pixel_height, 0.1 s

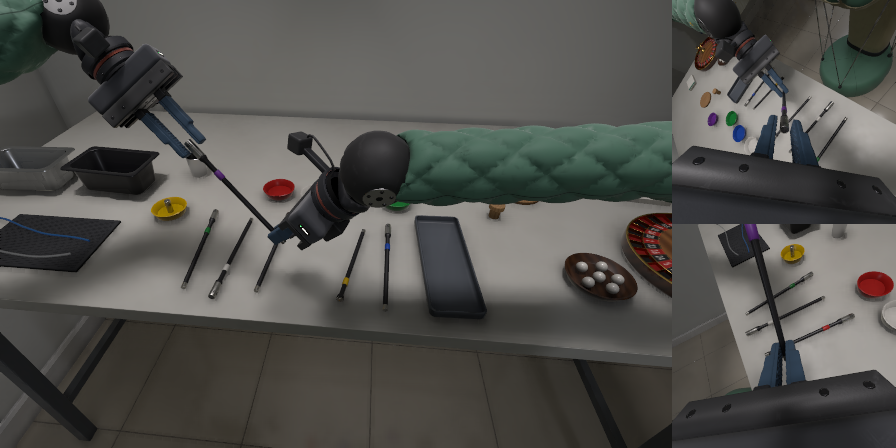R -87 366 423, -65 71 27, 39 0 92, 7. L -211 239 475, 64 72 -27, -76 56 -33, 20. Camera 462, 0 64 77, 100 0 0

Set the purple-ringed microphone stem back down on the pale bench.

R279232096500500500493 L188142222520521492480
